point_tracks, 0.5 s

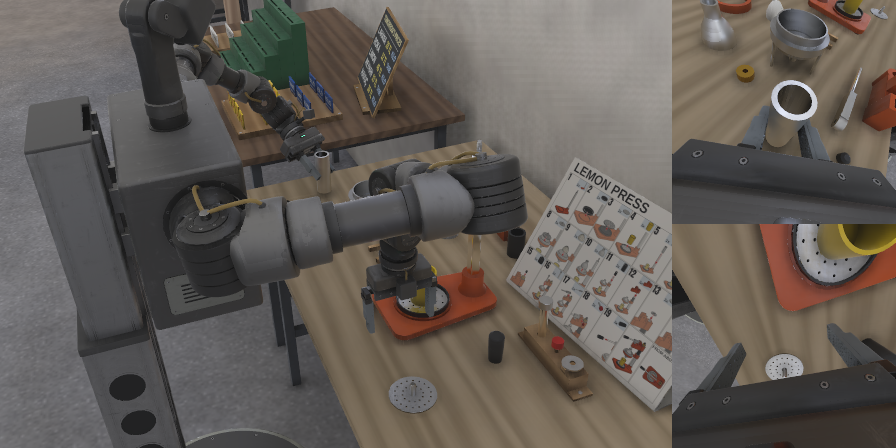R 122 176 1344, 7 84 54, 95 -23 23, 110. L -34 -139 1887, 59 78 -21, -73 41 -54, 37. Base. Camera 973, -6 -84 -54
0: (397.7, 265.1, 1.279)
1: (367.3, 325.1, 1.329)
2: (430.7, 307.3, 1.359)
10: (296.2, 136.6, 1.912)
11: (314.3, 174.7, 1.871)
12: (330.3, 166.7, 1.903)
base: (0.000, 0.000, 0.000)

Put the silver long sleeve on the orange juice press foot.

0: (397.6, 265.3, 1.278)
1: (367.1, 325.3, 1.329)
2: (430.7, 307.4, 1.358)
10: (295.1, 128.9, 1.899)
11: (314.8, 166.3, 1.862)
12: (328.2, 159.7, 1.887)
